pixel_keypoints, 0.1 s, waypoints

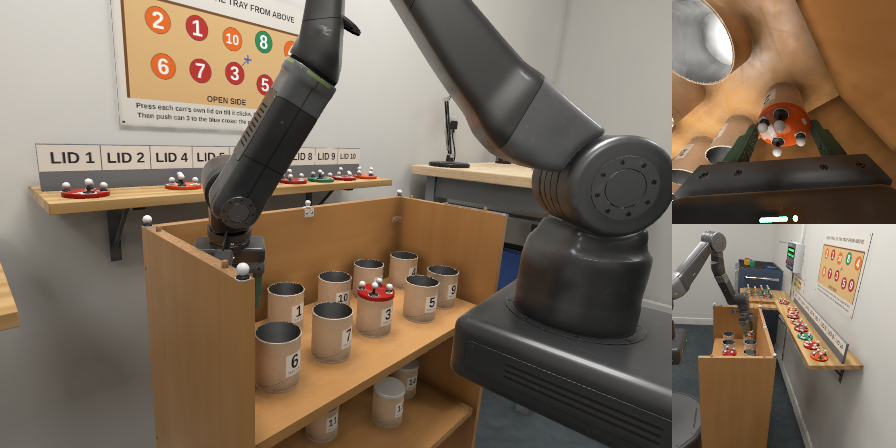R -186 137 695, -11 88 46, -97 1 -24, 75. Base. Camera 390, 4 -97 -22

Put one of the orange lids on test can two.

R394534503419617501371621505 B500500500
